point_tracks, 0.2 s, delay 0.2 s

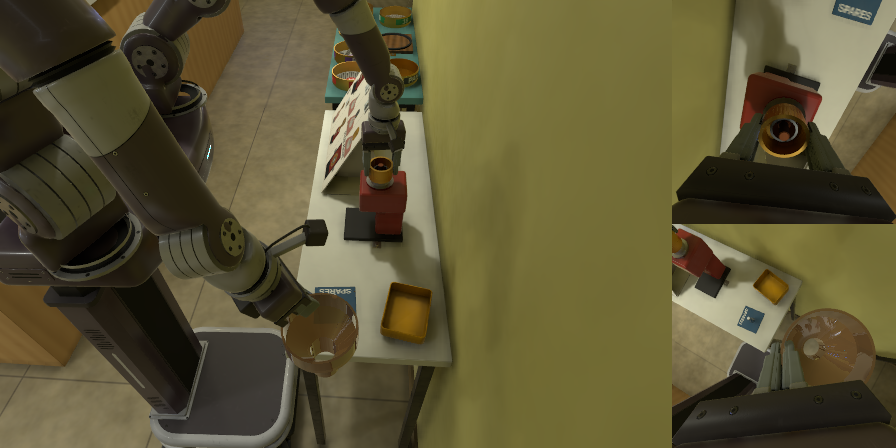R -44 113 595, 39 42 82, 55 61 -57, 6. L 109 -135 1019, 3 68 73, -100 4 -1, 59. Base. Camera 862, -3 -68 -73
0: (258.7, 275.3, 0.496)
1: (299.4, 295.5, 0.602)
2: (308.8, 308.7, 0.587)
10: (382.6, 125.6, 0.931)
11: (363.7, 168.3, 1.019)
12: (395.9, 166.9, 1.019)
base: (0.000, 0.000, 0.000)

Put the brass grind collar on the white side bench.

0: (258.7, 275.5, 0.496)
1: (300.5, 297.2, 0.600)
2: (307.7, 307.3, 0.589)
10: (383.0, 125.1, 0.929)
11: (371.6, 174.4, 0.999)
12: (388.0, 160.2, 1.034)
